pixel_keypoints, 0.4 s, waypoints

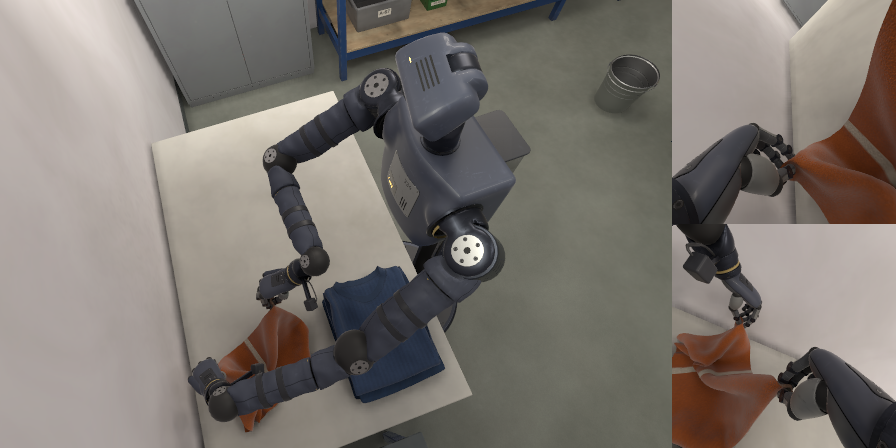R -172 221 1120, -10 57 82, -99 6 -16, 0, tips 13 47 121, 23 55 125, 4 56 124, -12 50 122, -28 53 109. L -328 418 1097, -12 50 86, 67 68 -30, 1, tips 20 -43 122, 28 -59 126, 4 -59 125, -12 -52 122, -28 -55 109. Base. Camera 2113, -4 -43 -90

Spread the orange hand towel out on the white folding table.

R434582469t506525485i497480490m500492496r500500500l500501500 L368712467377728472375722469t500470484i492520491m501511495r500500500l500500500
